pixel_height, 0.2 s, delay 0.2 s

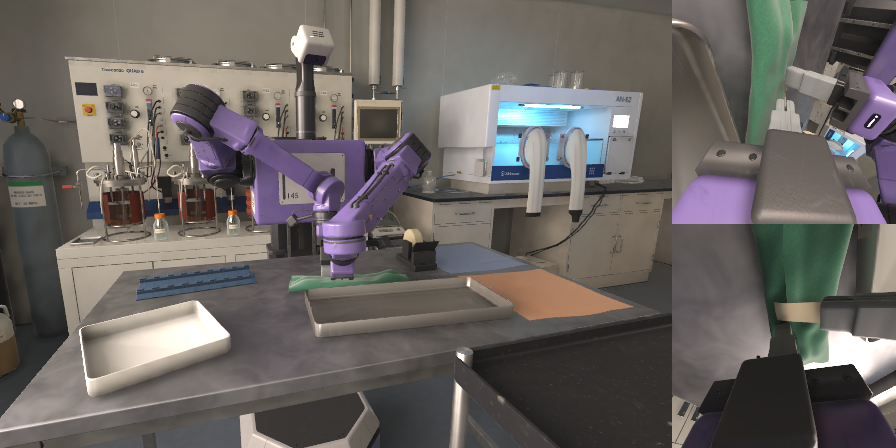R -24 304 881, 1 99 -15, 4 -15 -99, 0. L 9 279 830, -3 58 81, -2 -81 58, 2. Base. Camera 330, 0 20 98, 100 0 0

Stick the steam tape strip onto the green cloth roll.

R326272024500500500500 L339264062500500500499
